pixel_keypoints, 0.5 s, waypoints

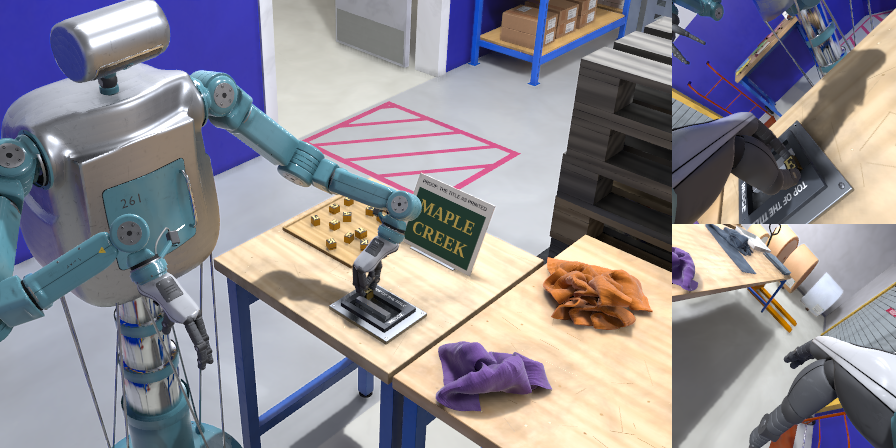R -267 213 1504, 1 84 54, 71 38 -60, 96, tips 15 -12 123, 21 106 124, 4 106 125. L 75 155 2025, 1 83 55, 72 -39 58, 9, tips 16 -30 124, 15 -63 125, 7 -44 63. Base. Camera 1274, -1 -84 -54

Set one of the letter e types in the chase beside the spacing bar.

R343597500 L531533501533591500527597502t500492498i501508497m500500500 B500500500
